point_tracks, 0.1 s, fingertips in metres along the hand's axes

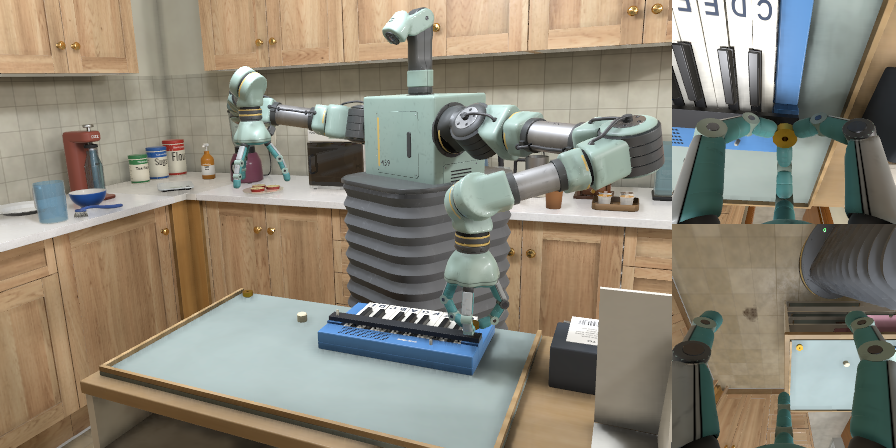R -211 -121 1525, 4 97 23, 55 17 -82, 142, tips 0 -82 147, 71 41 147, -71 41 147. L 242 189 1042, 4 97 23, 99 -8 14, 21, tips 0 19 132, 16 -8 132, -16 -8 132. Base. Camera 505, -4 -97 -23
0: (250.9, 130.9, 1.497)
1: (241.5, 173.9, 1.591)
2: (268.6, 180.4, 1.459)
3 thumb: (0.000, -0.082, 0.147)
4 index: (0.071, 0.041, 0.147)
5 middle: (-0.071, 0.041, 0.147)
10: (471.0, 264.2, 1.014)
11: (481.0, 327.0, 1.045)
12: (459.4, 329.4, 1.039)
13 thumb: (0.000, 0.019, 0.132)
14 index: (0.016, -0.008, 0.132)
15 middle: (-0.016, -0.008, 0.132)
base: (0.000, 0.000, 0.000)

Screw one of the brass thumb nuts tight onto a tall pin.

10: (471.7, 265.1, 1.014)
11: (477.7, 328.3, 1.043)
12: (464.1, 329.8, 1.040)
13 thumb: (0.000, 0.016, 0.131)
14 index: (0.012, -0.005, 0.130)
15 middle: (-0.013, -0.006, 0.131)
